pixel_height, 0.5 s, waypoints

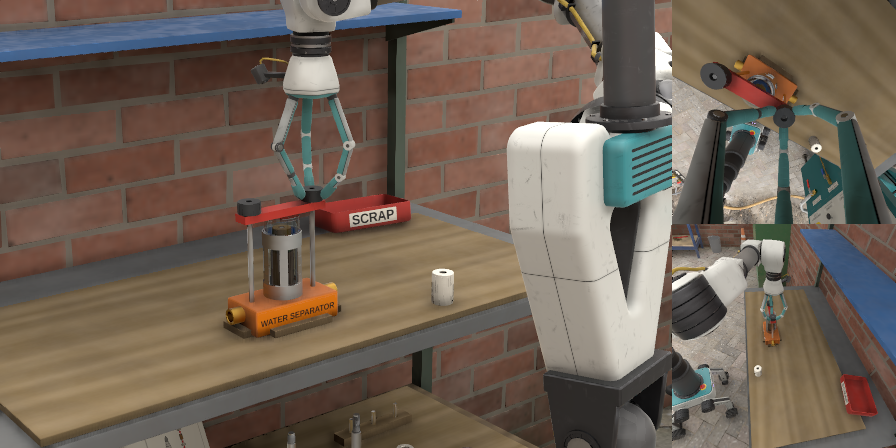R -38 430 1624, 0 100 -1, 77 1 64, 27, tips 0 -20 199, 18 11 199, -17 9 199. Base. Camera 637, 0 29 96, 100 1 0

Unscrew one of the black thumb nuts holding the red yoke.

R310188208500379500485t500515495i480487492m521489491 B500500500
